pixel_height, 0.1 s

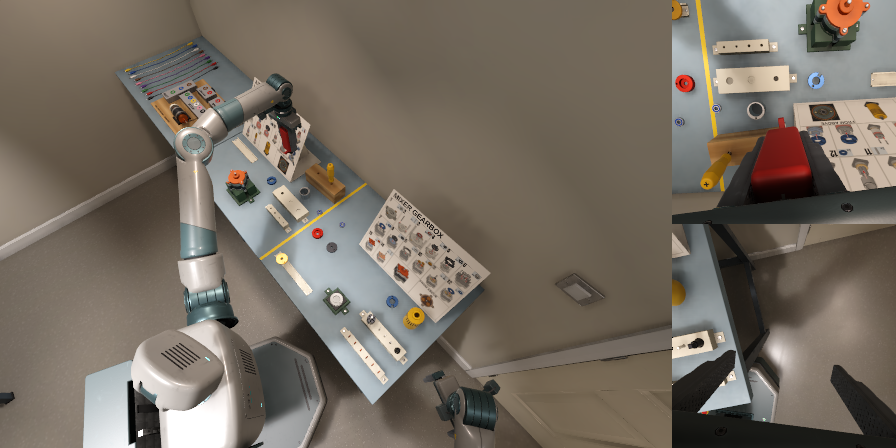R 284 1010 -19, 0 100 0, 34 0 -94, 128. L -194 912 878, -1 100 -1, -72 0 70, 42. Base. Camera 1173, -1 87 49, 100 1 0

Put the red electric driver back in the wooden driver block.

R439404163500500500500 L306147239501501499490 B500500500
